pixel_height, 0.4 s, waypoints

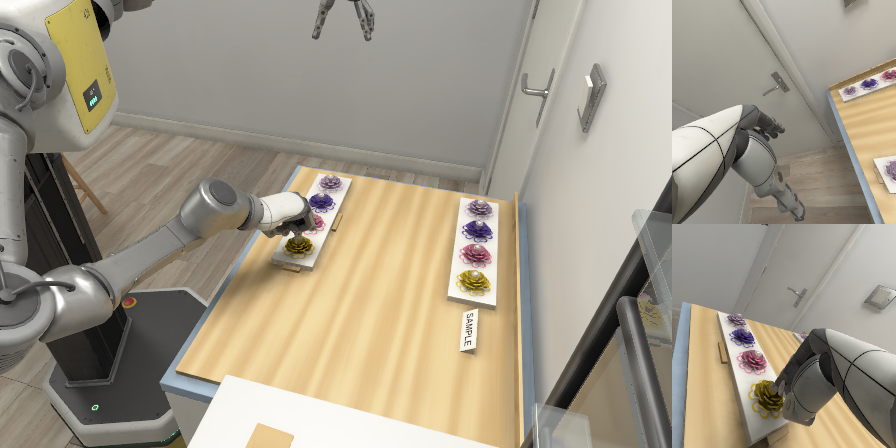R -71 628 730, 23 94 25, 81 -32 48, 0, tips 23 48 87, 19 52 134, 7 47 80, -11 43 71. L 18 365 1147, 0 100 0, -100 0 -9, 104, tips 9 10 133, 25 -112 135, 6 -113 135, -11 -113 131. Base. Camera 702, 1 64 77, 100 -1 0

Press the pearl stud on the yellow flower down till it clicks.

R296237061500500500500t500500500i500498500m500500501r500500501 L341033336 B500500500
